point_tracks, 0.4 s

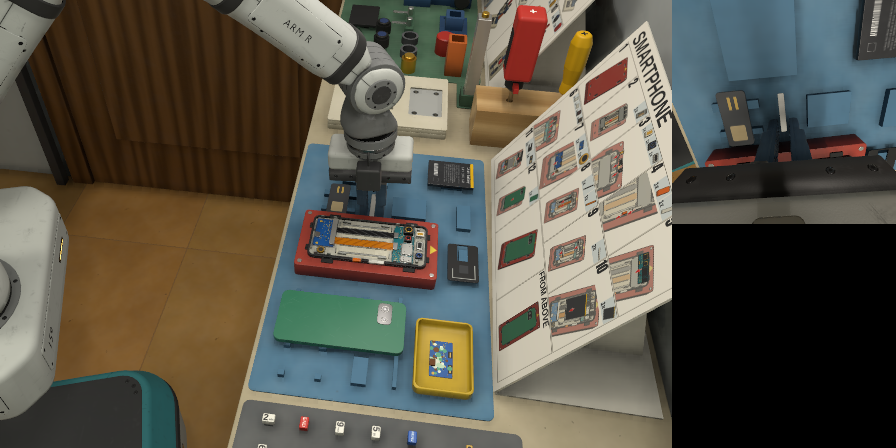R 53 -22 945, 5 69 72, 99 5 -12, 12. Base. Camera 681, 2 -69 -72
0: (369.8, 143.8, 0.858)
1: (360.1, 207.2, 0.947)
2: (382.0, 208.3, 0.943)
base: (0.000, 0.000, 0.000)

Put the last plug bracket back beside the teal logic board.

0: (370.3, 143.5, 0.859)
1: (362.2, 207.4, 0.947)
2: (380.0, 208.3, 0.944)
